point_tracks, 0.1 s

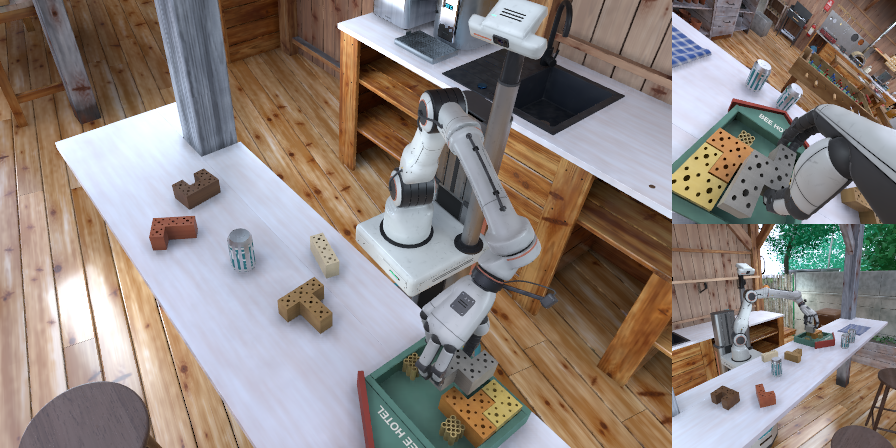R 240 289 1148, -1 73 68, -80 41 -45, 73, tips 21 19 177, 33 113 178, 9 113 177, -15 61 79, -31 59 72. Base. Camera 1133, 1 -73 -69
0: (459.7, 326.7, 1.067)
1: (465.9, 350.4, 1.169)
2: (434.6, 373.5, 1.128)
3: (0.021, 0.019, 0.177)
4: (0.033, 0.113, 0.178)
5: (0.009, 0.113, 0.177)
6: (-0.015, 0.061, 0.079)
7: (-0.031, 0.059, 0.072)
base: (0.000, 0.000, 0.000)

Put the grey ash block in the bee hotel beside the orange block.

0: (458.2, 326.9, 1.075)
1: (463.6, 352.8, 1.172)
2: (437.4, 372.3, 1.138)
3: (0.023, 0.053, 0.171)
4: (0.032, 0.096, 0.176)
5: (0.008, 0.096, 0.174)
6: (-0.015, 0.062, 0.079)
7: (-0.030, 0.059, 0.072)
